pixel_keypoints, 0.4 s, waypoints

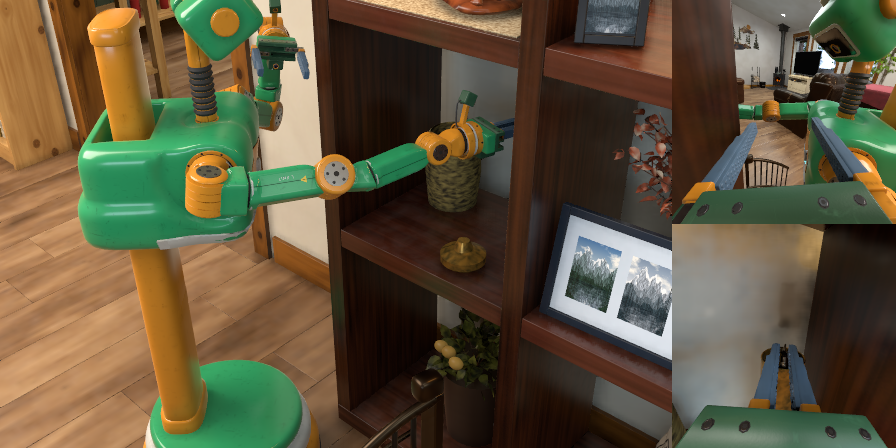R 384 -198 1597, 90 -26 35, 43 46 -78, 12. L -105 -304 1643, 17 57 -81, -97 -2 -22, 80. Camera 1549, -5 -85 -52

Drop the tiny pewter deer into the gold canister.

R644376505692354504700362507 L440236500422269500471274500
